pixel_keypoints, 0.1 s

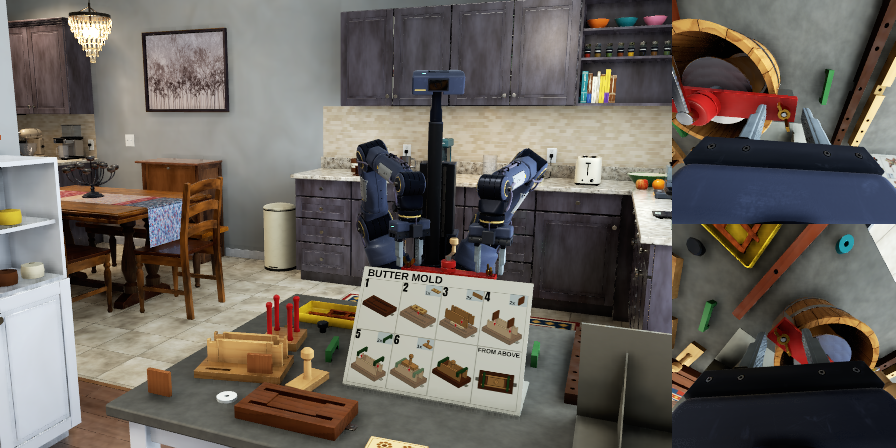R 209 107 1785, 1 98 18, 91 -8 41, 51. L 417 122 1692, 0 98 19, 92 8 -39, 51. Base. Camera 669, 0 -98 -18

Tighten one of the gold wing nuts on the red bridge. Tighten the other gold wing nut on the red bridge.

R572493499563557495580551504 L653502500664566506638565495 B500500500
